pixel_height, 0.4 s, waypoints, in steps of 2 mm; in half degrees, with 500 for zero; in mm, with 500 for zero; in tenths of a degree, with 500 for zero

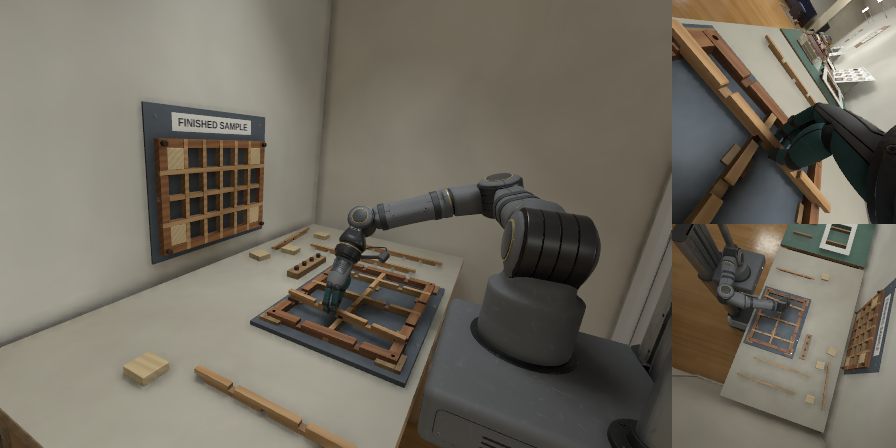R 29 389 678, -9 100 1, -46 -3 -89, 7, tips 14 28 104, 20 48 105, 5 47 106. Base. Camera 1236, 2 27 96, 100 -9 0

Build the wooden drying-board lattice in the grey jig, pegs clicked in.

R332309422501475501493t500515495i499493497m500493497
